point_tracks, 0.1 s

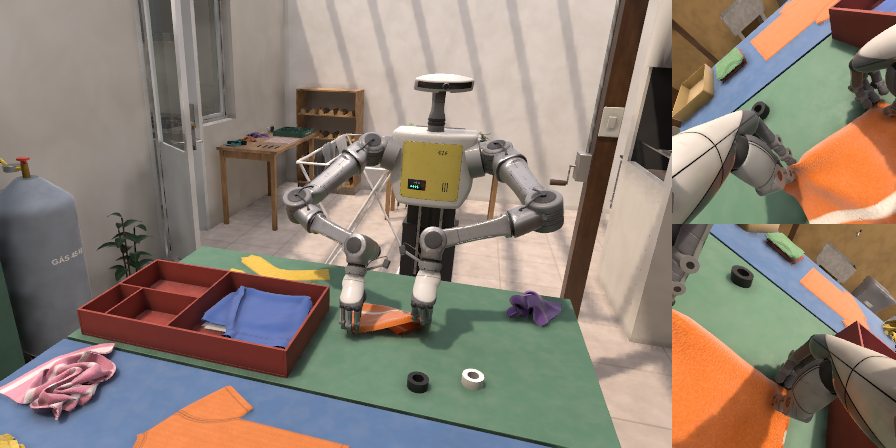R 61 300 1421, 3 88 48, -29 47 -84, 17, tips 16 36 133, 25 68 134, 6 71 135, -11 70 131. L 239 273 1364, 5 83 55, 29 -54 79, 0, tips 16 -37 134, 25 -53 135, 2 -52 135, -11 -50 131. Base. Camera 1595, 2 -94 -34
0: (354.8, 290.5, 1.364)
1: (356.7, 318.8, 1.437)
2: (353.6, 326.7, 1.406)
3: (0.016, 0.036, 0.133)
4: (0.025, 0.068, 0.134)
5: (0.006, 0.071, 0.135)
6: (-0.011, 0.070, 0.131)
10: (419.4, 286.1, 1.298)
11: (418.1, 315.2, 1.372)
12: (417.1, 320.0, 1.356)
13: (0.016, -0.037, 0.134)
14: (0.025, -0.053, 0.135)
15: (0.002, -0.052, 0.135)
16: (-0.011, -0.050, 0.131)
base: (0.000, 0.000, 0.000)

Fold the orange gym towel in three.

0: (354.7, 290.5, 1.364)
1: (356.7, 318.8, 1.437)
2: (353.6, 326.7, 1.406)
3: (0.016, 0.037, 0.133)
4: (0.025, 0.067, 0.134)
5: (0.006, 0.070, 0.135)
6: (-0.011, 0.068, 0.131)
10: (419.4, 286.0, 1.298)
11: (418.1, 315.1, 1.372)
12: (417.1, 320.0, 1.356)
13: (0.020, -0.071, 0.119)
14: (0.020, -0.033, 0.125)
15: (0.005, -0.042, 0.129)
16: (-0.011, -0.051, 0.132)
